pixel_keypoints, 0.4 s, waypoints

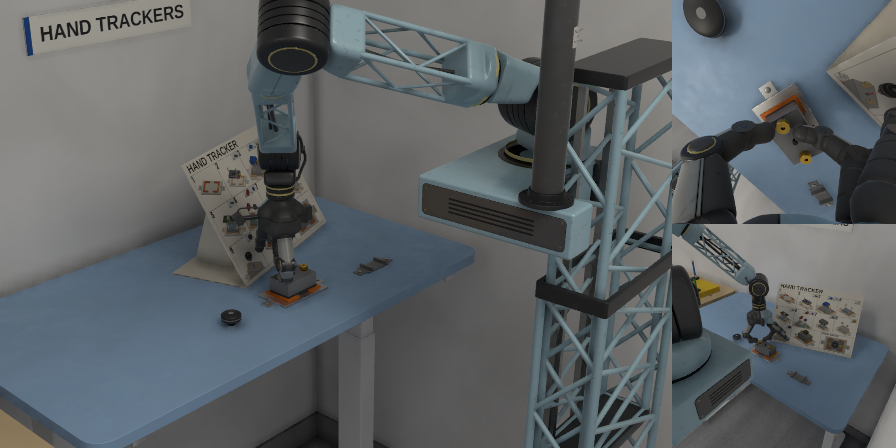R -114 107 2095, 0 93 37, -22 -36 90, 20, tips 0 -23 158, 30 125 156, 0 21 160, -30 125 157. Base. Camera 1791, 0 -93 -38

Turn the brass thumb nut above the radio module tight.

R445494500447576503445567498t500504500i500500500m500492500r500501500
